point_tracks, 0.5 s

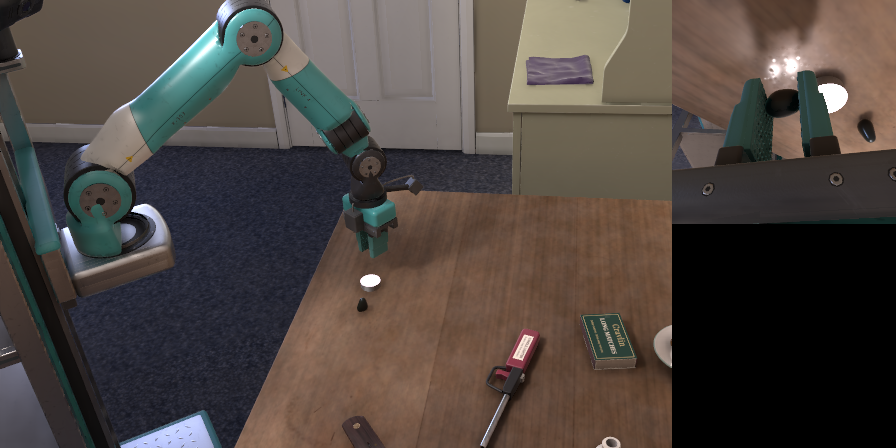R 70 40 1490, 11 83 54, 63 36 -69, 22. Camera 1659, -11 -83 -54
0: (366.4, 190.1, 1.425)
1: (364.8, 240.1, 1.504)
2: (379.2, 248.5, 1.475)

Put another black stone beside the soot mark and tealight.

0: (372.8, 206.0, 1.461)
1: (374.4, 256.1, 1.533)
2: (381.4, 260.3, 1.519)
